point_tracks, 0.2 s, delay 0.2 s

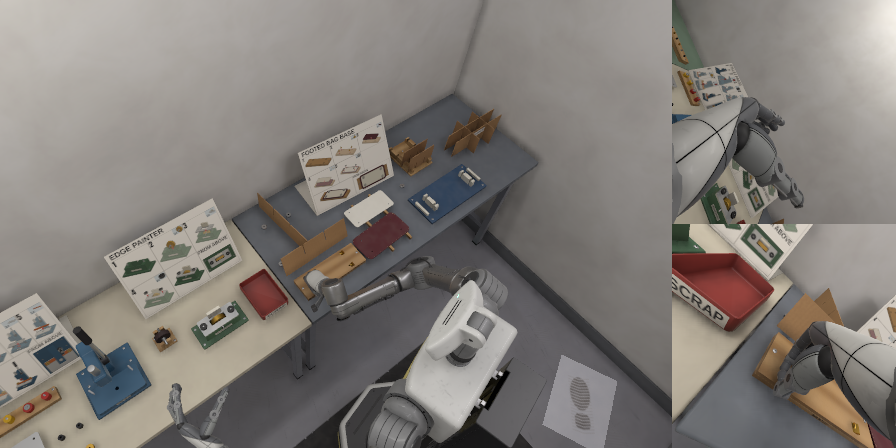R -87 257 1871, -1 46 89, -62 -70 35, 0, tips 19 45 122, 19 57 123, 7 47 74, -11 44 66. L -338 416 1201, 6 -92 39, 100 6 -1, 104, tips 9 10 133, 25 -112 135, 7 -113 135, -11 -113 131. Base. Camera 1735, 4 -54 -84
0: (311.7, 278.0, 1.765)
1: (314.2, 291.0, 1.868)
2: (311.1, 287.2, 1.875)
3: (0.019, 0.045, 0.122)
4: (0.019, 0.057, 0.123)
5: (0.007, 0.047, 0.074)
6: (-0.011, 0.044, 0.066)
10: (190.9, 442.8, 1.154)
11: (224.1, 391.6, 1.200)
12: (174.7, 388.5, 1.202)
13: (0.009, 0.010, 0.133)
14: (0.025, -0.112, 0.135)
15: (0.007, -0.113, 0.135)
16: (-0.011, -0.113, 0.131)
base: (0.000, 0.000, 0.000)

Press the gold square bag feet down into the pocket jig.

0: (312.4, 277.6, 1.767)
1: (314.8, 290.6, 1.870)
2: (311.8, 286.7, 1.877)
3: (0.019, 0.047, 0.121)
4: (0.019, 0.055, 0.122)
6: (-0.011, 0.045, 0.065)
10: (190.8, 442.7, 1.154)
11: (224.0, 391.5, 1.201)
12: (174.7, 388.4, 1.202)
